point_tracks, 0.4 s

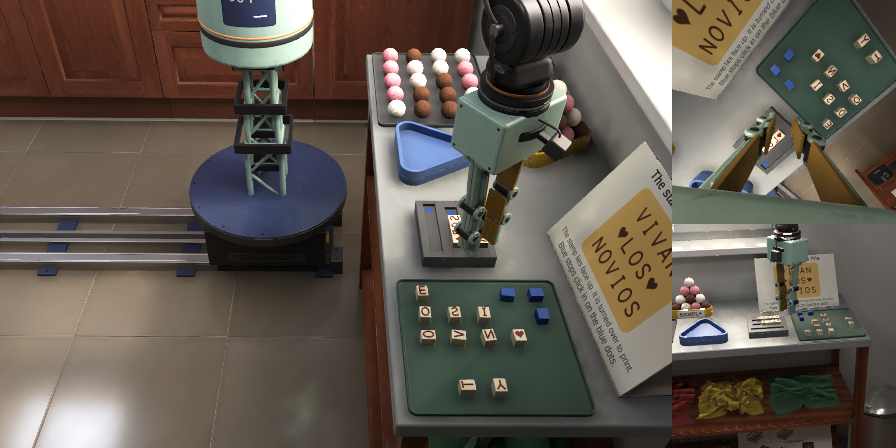R 217 14 973, -2 72 69, -80 41 -45, 32. Base. Camera 751, 1 -73 -68
0: (494.5, 169.9, 0.890)
1: (491.3, 225.2, 0.984)
2: (467.2, 239.4, 0.961)
base: (0.000, 0.000, 0.000)

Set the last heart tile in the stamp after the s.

0: (523.9, 216.6, 0.826)
1: (507.3, 267.2, 0.926)
2: (504.0, 293.5, 0.889)
